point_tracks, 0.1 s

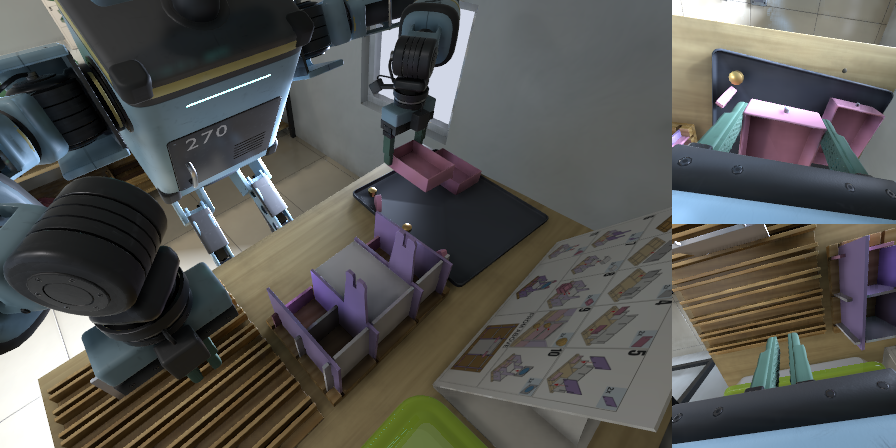R -150 156 374, 4 68 73, 75 -51 43, 12. L 156 -167 773, 4 68 73, 81 -45 37, 82. Base. Camera 1322, -4 -68 -73
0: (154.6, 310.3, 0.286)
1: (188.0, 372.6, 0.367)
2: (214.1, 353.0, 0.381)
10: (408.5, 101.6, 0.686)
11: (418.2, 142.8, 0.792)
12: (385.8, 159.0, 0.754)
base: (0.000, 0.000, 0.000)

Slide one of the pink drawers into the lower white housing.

0: (154.3, 310.3, 0.285)
1: (188.0, 372.7, 0.366)
2: (214.2, 353.1, 0.380)
10: (393.0, 97.3, 0.645)
11: (403.3, 142.0, 0.750)
12: (372.2, 157.6, 0.715)
